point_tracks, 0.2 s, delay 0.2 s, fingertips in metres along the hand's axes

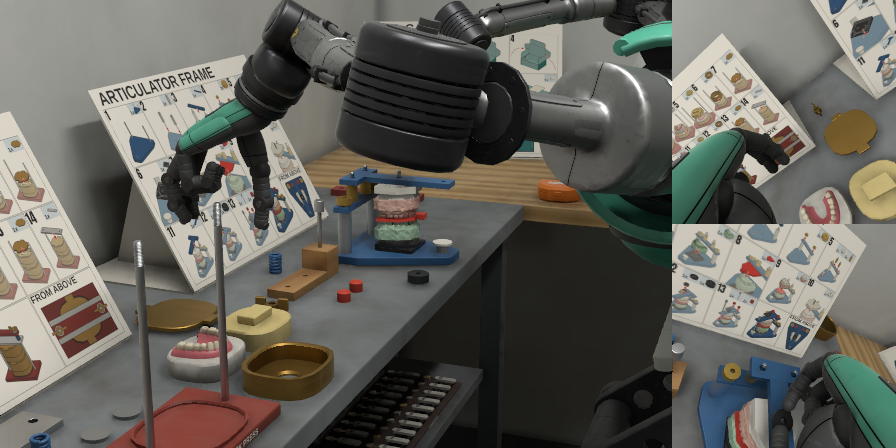R 88 -85 1563, 1 96 28, -65 -21 73, 8, tips 18 30 107, 18 61 108, 6 45 63, -10 42 56, -22 42 51. L -121 -12 1190, 1 96 27, 92 10 -38, 73, tips 15 -3 125, 24 -91 126, 6 -91 125, -10 -40 66, -22 -39 60. Base. Camera 479, -1 -96 -27
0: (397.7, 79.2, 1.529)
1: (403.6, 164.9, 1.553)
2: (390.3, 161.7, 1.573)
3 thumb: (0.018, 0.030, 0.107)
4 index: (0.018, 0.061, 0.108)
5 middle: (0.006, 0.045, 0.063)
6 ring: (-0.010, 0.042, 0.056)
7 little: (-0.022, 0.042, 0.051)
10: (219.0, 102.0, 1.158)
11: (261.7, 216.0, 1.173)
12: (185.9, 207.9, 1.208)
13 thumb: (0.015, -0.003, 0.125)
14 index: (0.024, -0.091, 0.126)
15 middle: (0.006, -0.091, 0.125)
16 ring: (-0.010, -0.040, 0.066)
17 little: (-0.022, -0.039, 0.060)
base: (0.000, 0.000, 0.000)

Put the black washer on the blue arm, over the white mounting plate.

0: (400.7, 78.8, 1.549)
1: (405.0, 163.0, 1.575)
2: (394.7, 160.9, 1.589)
3 thumb: (0.018, 0.035, 0.104)
4 index: (0.019, 0.055, 0.105)
5 middle: (0.006, 0.045, 0.062)
6 ring: (-0.011, 0.042, 0.056)
10: (218.8, 102.2, 1.158)
11: (261.6, 216.2, 1.172)
12: (185.6, 208.1, 1.208)
17 little: (-0.021, -0.039, 0.060)
